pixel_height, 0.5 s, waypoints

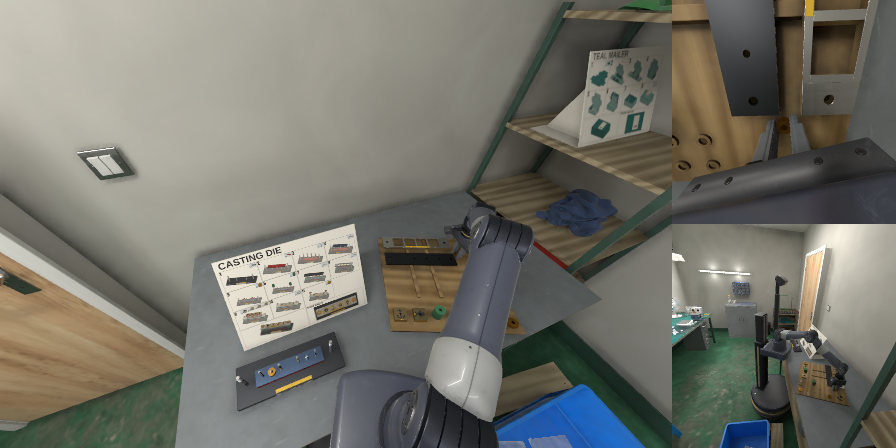R 500 744 570, 0 100 0, -24 0 97, 18. Base. Head 9 45. Camera 765, 0 71 71, 100 0 0

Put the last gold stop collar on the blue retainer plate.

R443257065500500500482 B500500500
